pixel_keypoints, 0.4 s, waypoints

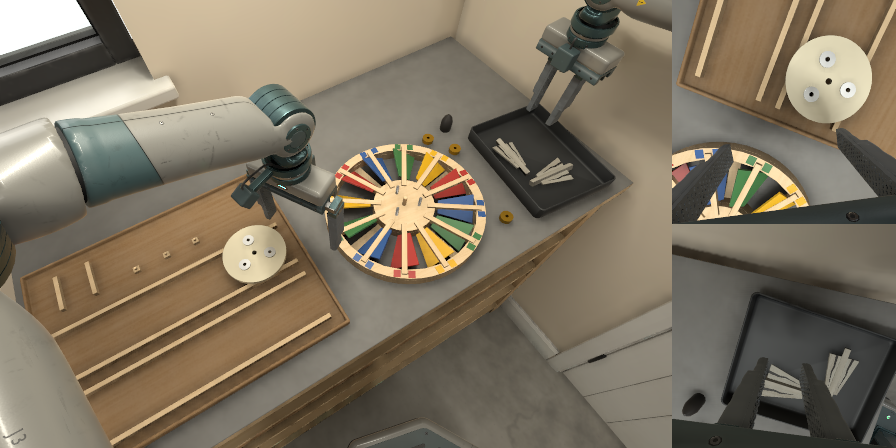R 431 -235 807, 3 51 86, 56 70 -43, 40. L -61 4 703, 3 50 86, -88 -40 27, 128. Base. Camera 1549, -3 -51 -86

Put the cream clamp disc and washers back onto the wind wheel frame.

R733256500 L400464494376537453456503537 B500500500
